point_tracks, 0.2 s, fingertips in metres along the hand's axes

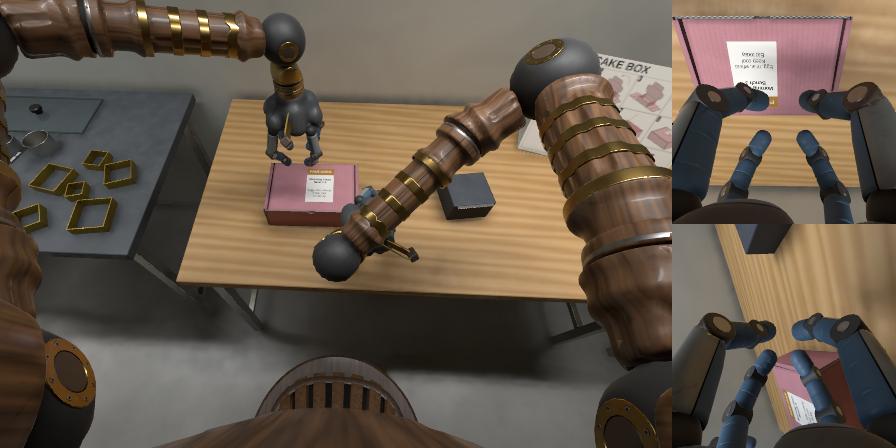R 119 -32 790, 42 -32 85, -82 28 51, 31, tips 0 -26 178, 26 0 178, 0 25 178, -25 0 179. L -94 -181 812, 0 50 86, -73 59 -35, 52, tips 0 36 179, 35 0 179, 0 -36 179, -36 0 179. Base. Camera 806, 0 -51 -86
0: (367.1, 225.8, 0.688)
1: (393.0, 206.7, 0.777)
2: (374.3, 213.0, 0.803)
3 thumb: (0.000, -0.026, 0.178)
4 index: (0.026, 0.000, 0.178)
5 middle: (0.000, 0.025, 0.178)
6 ring: (-0.025, 0.000, 0.179)
10: (292.0, 112.9, 0.708)
11: (286.3, 158.5, 0.799)
12: (308.4, 143.6, 0.825)
13 thumb: (0.000, 0.036, 0.179)
14 index: (0.035, 0.000, 0.179)
15 middle: (0.000, -0.036, 0.179)
16 ring: (-0.036, 0.000, 0.179)
base: (0.000, 0.000, 0.000)

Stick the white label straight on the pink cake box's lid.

0: (389.0, 224.3, 0.673)
1: (415.2, 204.3, 0.759)
2: (390.8, 212.3, 0.791)
3 thumb: (0.000, -0.034, 0.178)
4 index: (0.034, 0.000, 0.178)
5 middle: (0.000, 0.033, 0.178)
6 ring: (-0.033, 0.000, 0.179)
10: (291.9, 112.8, 0.708)
11: (286.3, 158.5, 0.799)
12: (308.2, 143.6, 0.824)
14 index: (0.036, 0.000, 0.179)
